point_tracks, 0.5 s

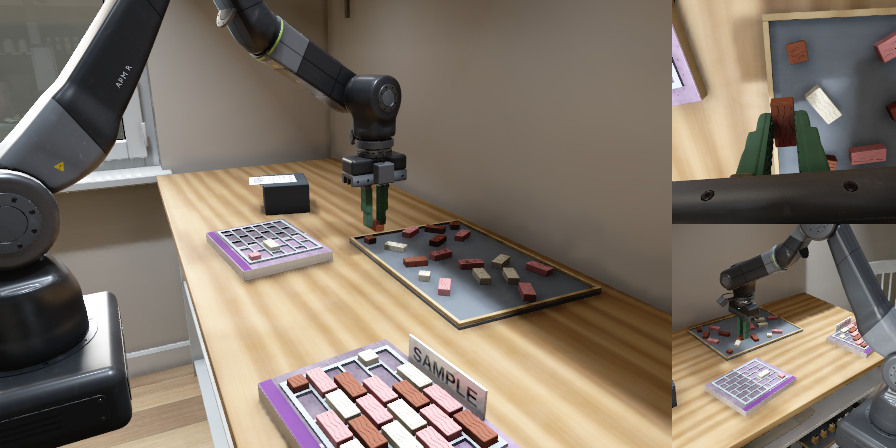R 73 -10 935, 3 95 32, 91 -16 39, 17. Base. Camera 370, -2 -95 -32
0: (373.4, 154.9, 0.896)
1: (364.7, 219.4, 0.928)
2: (382.1, 216.3, 0.942)
base: (0.000, 0.000, 0.000)

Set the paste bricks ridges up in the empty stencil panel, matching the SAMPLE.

0: (316.9, 160.7, 0.901)
1: (313.9, 224.0, 0.936)
2: (323.4, 222.1, 0.945)
